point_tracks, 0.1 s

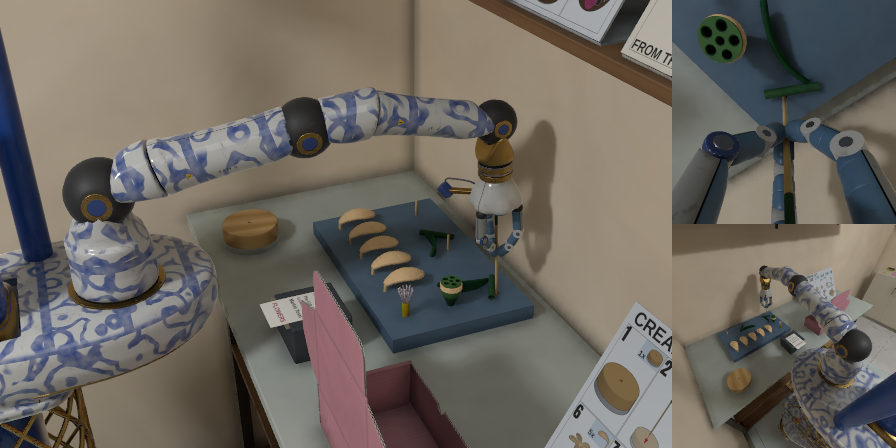R 291 44 1587, 10 86 51, 74 -41 53, 0, tips 0 -7 146, 8 4 146, -7 4 147. Base. Camera 958, -4 -87 -49
0: (494.5, 189.4, 1.526)
1: (491.5, 249.4, 1.582)
2: (498.6, 244.8, 1.593)
3: (0.000, -0.007, 0.146)
4: (0.008, 0.004, 0.146)
5: (-0.007, 0.004, 0.147)
base: (0.000, 0.000, 0.000)

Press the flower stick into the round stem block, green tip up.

0: (494.7, 185.9, 1.523)
1: (491.8, 246.3, 1.579)
2: (498.9, 241.6, 1.589)
3: (0.000, 0.001, 0.142)
4: (-0.003, -0.001, 0.140)
5: (0.003, -0.002, 0.140)
